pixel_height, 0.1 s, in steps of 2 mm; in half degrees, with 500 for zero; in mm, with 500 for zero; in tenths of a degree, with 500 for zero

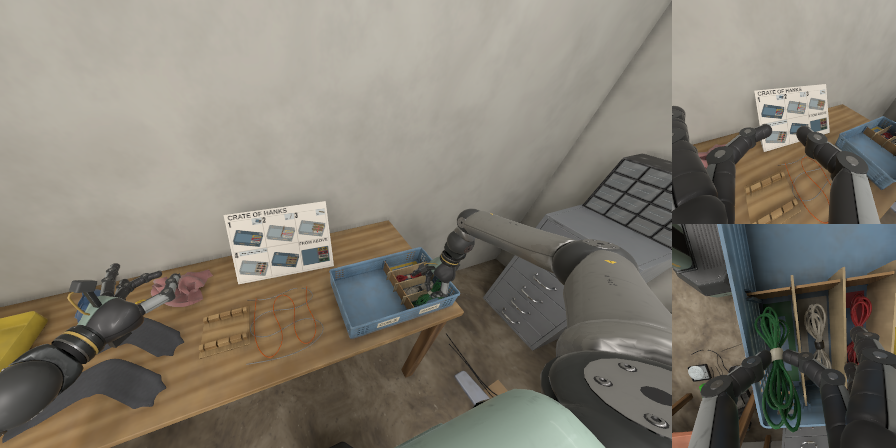R 352 722 485, -17 98 -9, -25 4 97, 10, tips 0 -23 145, 23 80 144, 0 6 145, -23 80 144. L -389 417 309, 17 21 96, 99 0 -17, 28, tips 0 24 145, 23 -103 129, 0 -22 147, -23 -102 129. Base. Camera 816, 0 64 77, 100 0 0

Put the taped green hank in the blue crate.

R429289047500500500490t500506498i500500500m500493497r500499500 L162277199500500500500t500500500i500500500m500500500r500500500 B500500500
